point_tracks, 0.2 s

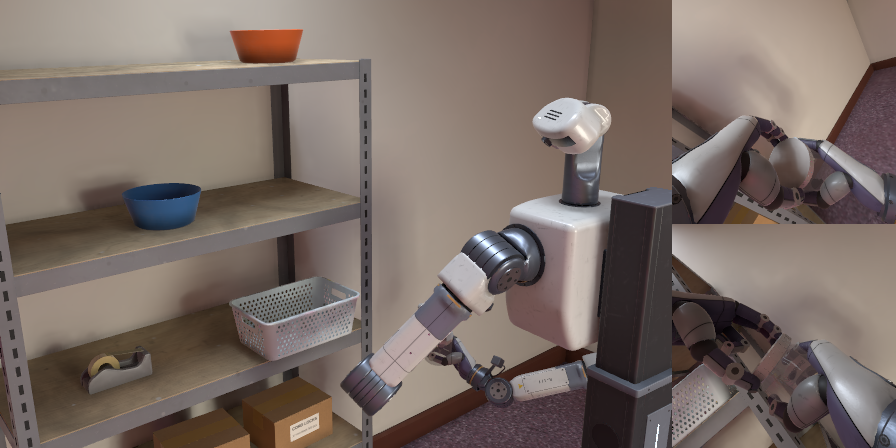R 240 328 1794, -99 -12 6, 13 -66 74, 41, tips 20 25 120, 22 92 123, 4 71 121, -14 71 120, -29 75 109. L 270 287 1766, 1 82 57, 7 57 -82, 66, tips 14 -6 124, 24 -87 125, 7 -87 125, -10 -43 56, -22 -42 51. Base. Camera 1562, -2 -96 -27
0: (469.8, 351.7, 1.787)
1: (424.6, 354.8, 1.771)
2: (425.1, 336.7, 1.817)
3: (0.020, 0.025, 0.120)
4: (0.022, 0.092, 0.123)
5: (0.004, 0.071, 0.121)
6: (-0.014, 0.071, 0.120)
7: (-0.029, 0.075, 0.109)
10: (441.2, 297.5, 1.698)
11: (440.7, 343.6, 1.731)
12: (434.3, 320.6, 1.802)
13: (0.014, -0.006, 0.124)
14: (0.024, -0.087, 0.125)
15: (0.007, -0.087, 0.125)
16: (-0.010, -0.043, 0.056)
17: (-0.022, -0.042, 0.051)
base: (0.000, 0.000, 0.000)

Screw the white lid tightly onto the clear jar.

0: (469.7, 351.2, 1.787)
1: (424.5, 352.3, 1.777)
2: (424.9, 338.5, 1.811)
3: (0.019, 0.054, 0.109)
4: (0.022, 0.085, 0.125)
5: (0.005, 0.066, 0.119)
6: (-0.014, 0.064, 0.118)
7: (-0.025, 0.073, 0.109)
10: (441.3, 298.6, 1.698)
11: (435.9, 342.4, 1.738)
12: (439.8, 324.1, 1.794)
13: (0.016, -0.029, 0.122)
14: (0.022, -0.075, 0.124)
15: (0.006, -0.076, 0.124)
16: (-0.011, -0.042, 0.056)
